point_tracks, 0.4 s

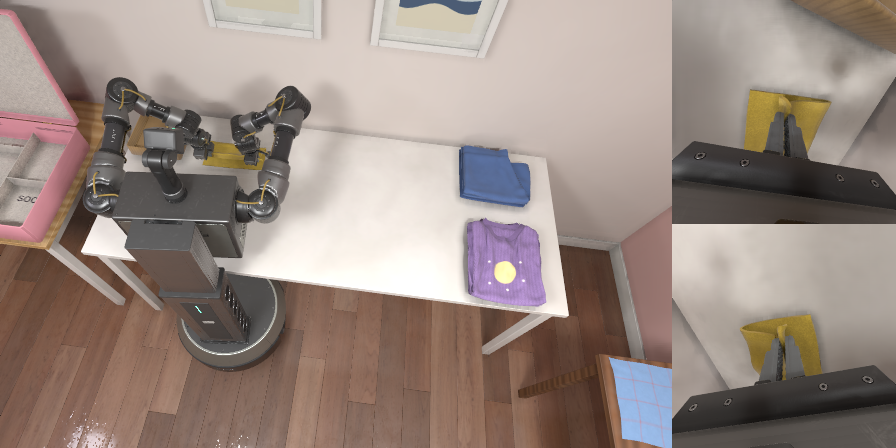R -348 -287 1864, 0 16 99, -12 98 -16, 6. L -558 -312 1868, 0 16 99, 12 -98 16, 4. Base. Camera 2344, 4 -48 -88
0: (250.1, 148.4, 1.745)
1: (256.0, 154.7, 1.866)
2: (255.1, 160.4, 1.861)
10: (199.5, 142.6, 1.750)
11: (208.6, 149.5, 1.870)
12: (207.7, 154.7, 1.866)
base: (0.000, 0.000, 0.000)

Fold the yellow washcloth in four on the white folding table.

0: (251.5, 147.5, 1.757)
1: (257.0, 155.2, 1.877)
2: (256.0, 160.9, 1.872)
10: (200.2, 143.2, 1.758)
11: (208.7, 151.9, 1.877)
12: (207.9, 156.1, 1.873)
